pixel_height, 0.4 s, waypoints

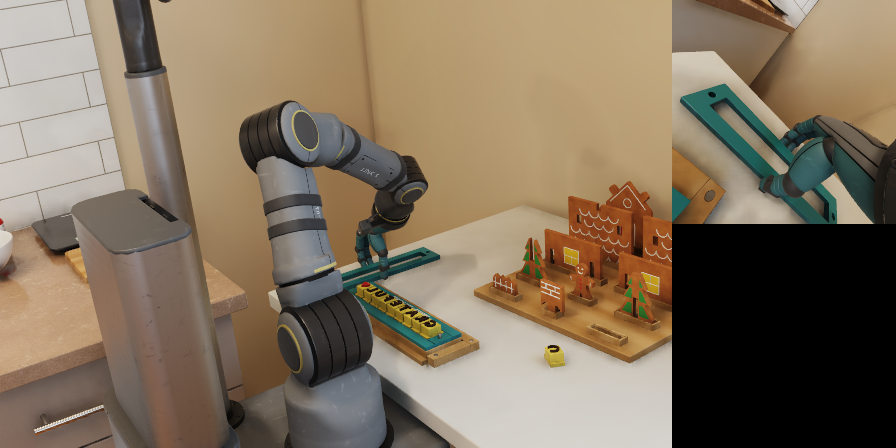R -1 606 1388, 0 100 0, -48 -1 88, 48, tips 13 9 105, 18 70 105, 3 70 105. Base. Camera 618, -4 35 94, 99 12 0

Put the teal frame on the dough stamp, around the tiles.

R363249053514483496485t502530493i499481497m500489498 B500500500
